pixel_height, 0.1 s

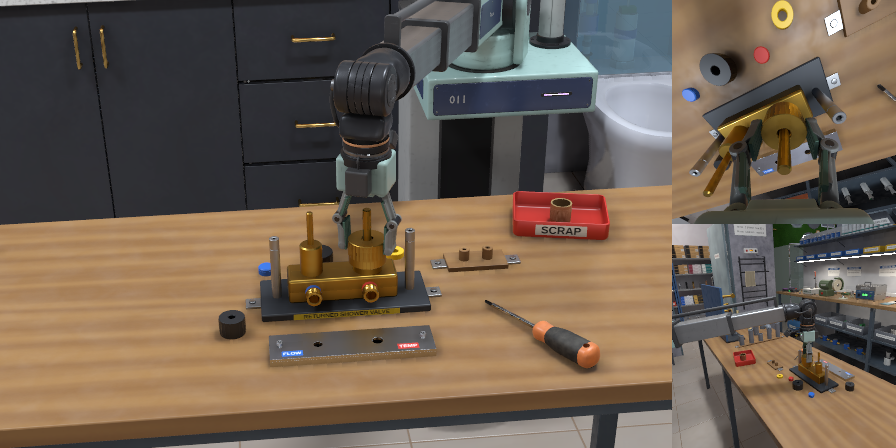R 28 704 1306, 0 100 0, 95 0 -32, 53. Base. Camera 798, -1 46 89, 100 2 0

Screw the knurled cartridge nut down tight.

R366240094500574500492 B500500500
